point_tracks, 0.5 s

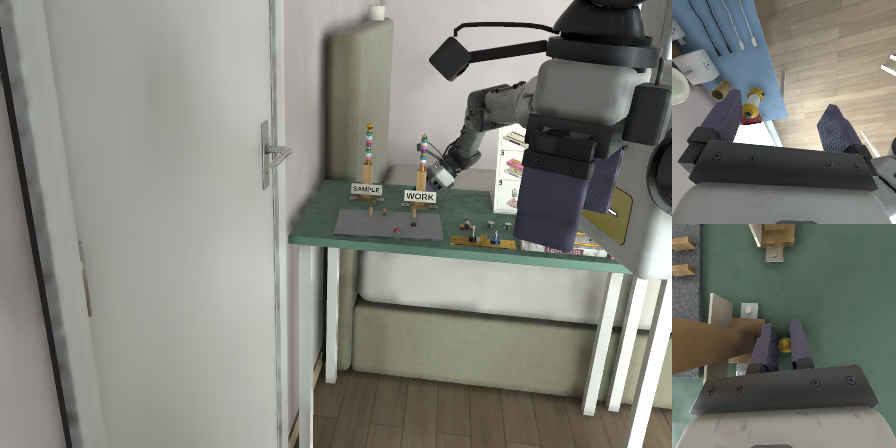R 251 -93 1831, -72 65 24, -2 -36 93, 17. L 167 -11 442, -8 93 36, 57 -25 78, 94. Camera 598, 2 -93 -36
0: (449.7, 164.8, 1.802)
1: (419.8, 193.8, 1.813)
2: (418.0, 189.8, 1.848)
10: (604.8, 34.3, 0.400)
11: (585.6, 190.7, 0.487)
12: (542.5, 227.8, 0.397)

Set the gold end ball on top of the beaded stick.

0: (454.4, 141.9, 1.786)
1: (423.1, 169.6, 1.814)
2: (422.9, 167.8, 1.833)
10: (604.7, 34.2, 0.399)
11: (585.5, 190.6, 0.487)
12: (542.4, 227.8, 0.397)
